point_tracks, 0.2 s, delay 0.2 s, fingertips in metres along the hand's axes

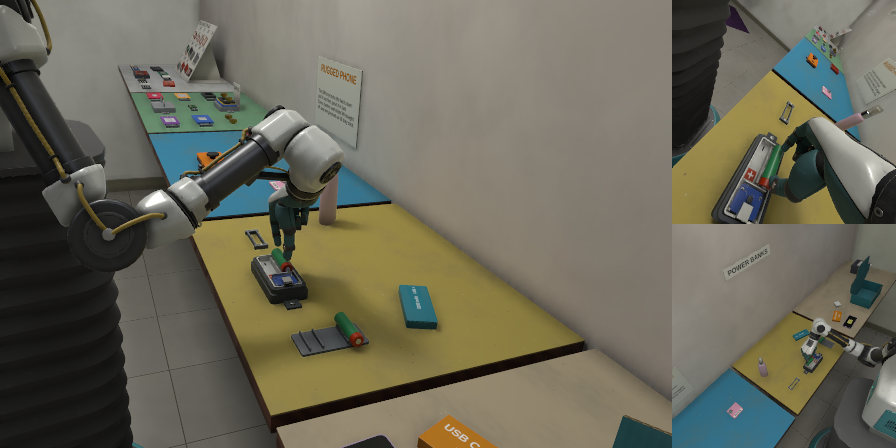R -97 40 1002, -6 92 39, -38 -38 84, 25, tips 15 18 124, 15 74 125, 6 44 74, -10 40 66, -21 39 59. Base. Camera 1381, 6 -92 -39
0: (283.3, 182.1, 0.956)
1: (285.2, 250.2, 0.983)
2: (277.7, 239.8, 1.021)
3 thumb: (0.015, 0.018, 0.124)
4 index: (0.015, 0.074, 0.125)
5 middle: (0.006, 0.044, 0.074)
6 ring: (-0.010, 0.040, 0.066)
7 little: (-0.021, 0.039, 0.059)
base: (0.000, 0.000, 0.000)

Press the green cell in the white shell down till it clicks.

0: (283.4, 187.3, 0.959)
1: (285.3, 254.9, 0.987)
2: (277.9, 244.4, 1.025)
3 thumb: (0.015, 0.019, 0.125)
5 middle: (0.006, 0.043, 0.074)
6 ring: (-0.010, 0.041, 0.066)
7 little: (-0.021, 0.039, 0.060)
